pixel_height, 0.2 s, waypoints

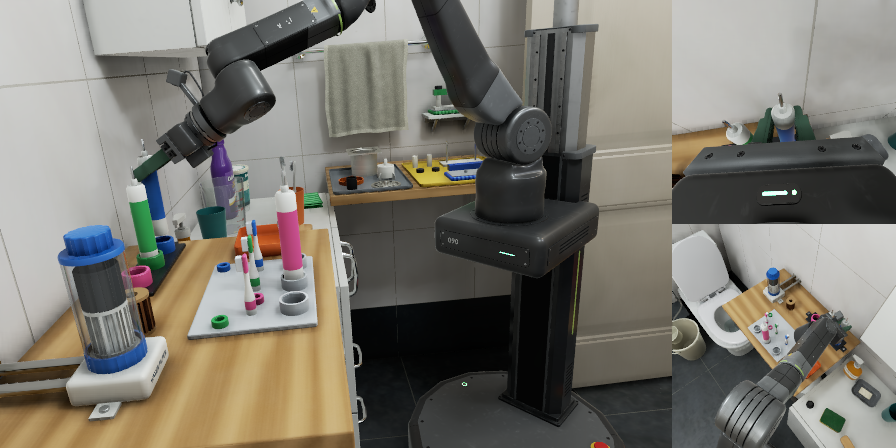R -339 158 827, -86 51 3, 3 0 100, 27. Camera 313, -2 32 95, 100 7 0

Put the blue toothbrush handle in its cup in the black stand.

R145176145500500500473
